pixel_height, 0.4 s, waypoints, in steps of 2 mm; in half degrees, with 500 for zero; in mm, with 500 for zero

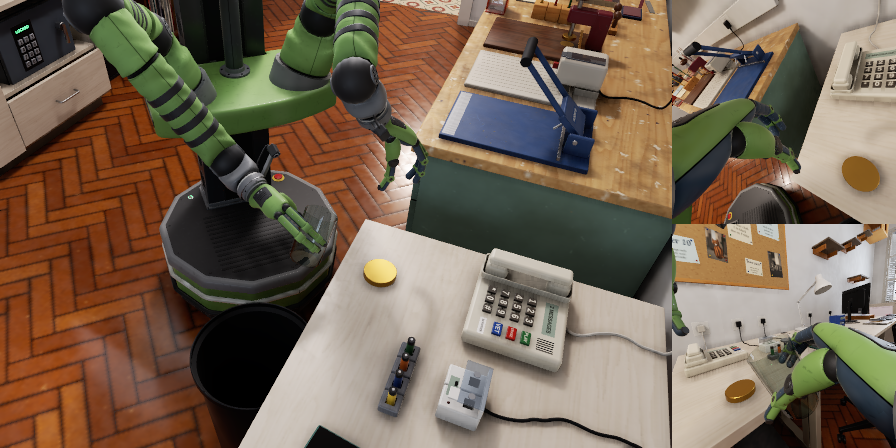R -10 794 821, 73 64 -22, 14 -46 -88, 70, tips 14 0 146, 24 84 144, 6 85 144. L 131 694 890, -10 100 0, -91 -9 -41, 59, tips 22 -29 147, 24 -106 143, 6 -100 144. Camera 1621, 3 68 74, 100 -4 0

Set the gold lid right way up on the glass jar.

R314237414500500500485t502524503i498481497m500490498 L386180464500500500522t499507500i500488498m500483499
